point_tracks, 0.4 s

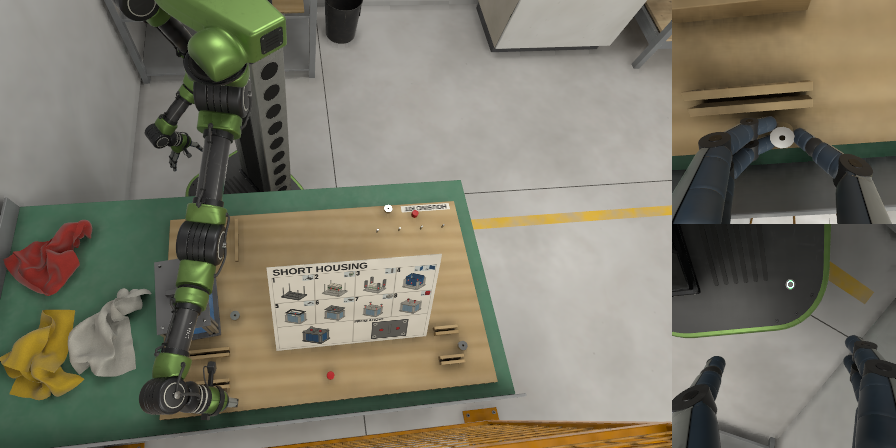R -653 -290 1894, -7 41 91, -76 57 -31, 126, tips 0 -75 146, 12 74 147, -12 74 147. L -302 455 1099, -7 41 91, 100 9 3, 17, tips 0 18 145, 12 -17 146, -12 -16 146. Base. Camera 2075, 7 -41 -91
0: (179.6, 141.2, 1.785)
1: (200.9, 148.5, 1.917)
2: (172.1, 165.8, 1.871)
3: (0.000, -0.075, 0.146)
4: (0.012, 0.074, 0.147)
5: (-0.012, 0.074, 0.147)
10: (207.3, 399.1, 0.989)
11: (224.1, 401.5, 1.099)
12: (209.6, 400.4, 1.098)
13: (0.000, 0.018, 0.145)
14: (0.012, -0.017, 0.146)
15: (-0.012, -0.016, 0.146)
base: (0.000, 0.000, 0.000)

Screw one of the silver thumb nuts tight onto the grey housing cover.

0: (179.6, 141.2, 1.785)
1: (201.0, 148.5, 1.917)
2: (172.2, 165.9, 1.871)
10: (200.7, 397.7, 0.926)
11: (216.1, 400.2, 1.035)
12: (207.1, 399.5, 1.034)
13: (0.000, 0.010, 0.142)
14: (0.012, -0.011, 0.144)
15: (-0.012, -0.009, 0.144)
base: (0.000, 0.000, -0.001)
